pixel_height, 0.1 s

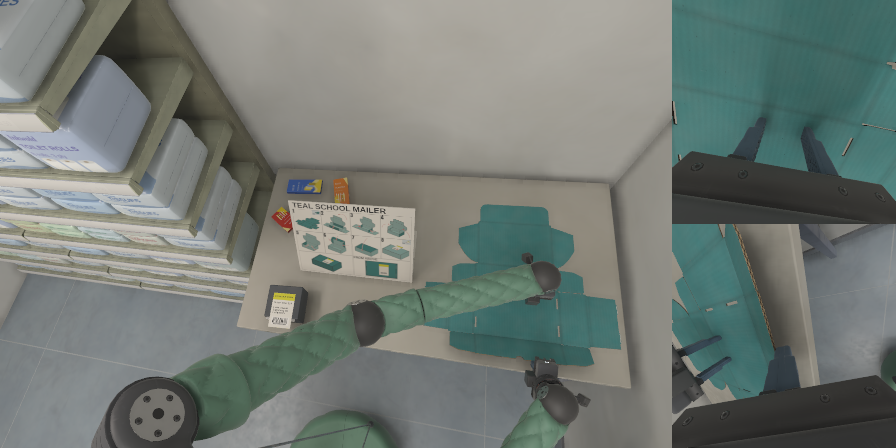R 335 1286 108, 8 87 50, -14 50 -85, 0. L 349 1310 312, 0 100 0, 99 0 -16, 50. Base. Camera 1325, -17 89 42, 98 19 0

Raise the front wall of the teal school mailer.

R535353056527500495500 L523297008499500500500 B500500500
